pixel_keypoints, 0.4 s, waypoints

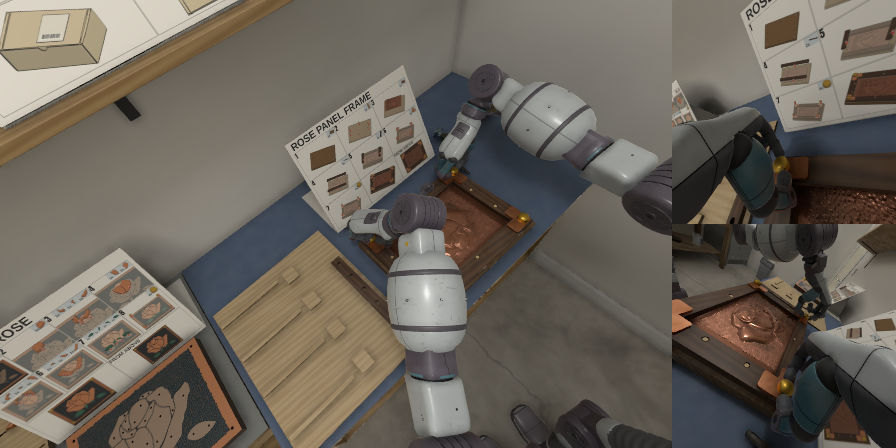R 345 -154 937, 13 55 83, -76 59 -27, 12, tips 24 34 133, 26 78 135, 9 55 93. L 94 45 862, 12 51 85, 92 26 -29, 12, tips 24 -34 133, 26 -78 135, 9 -54 93. Base. Camera 1607, -16 -52 -84

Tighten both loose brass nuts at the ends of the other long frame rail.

R623377495618421492611421505t500507498i501496498m500500494 L530490497533526499531517500t501493498i501504498m500501495 B500500500
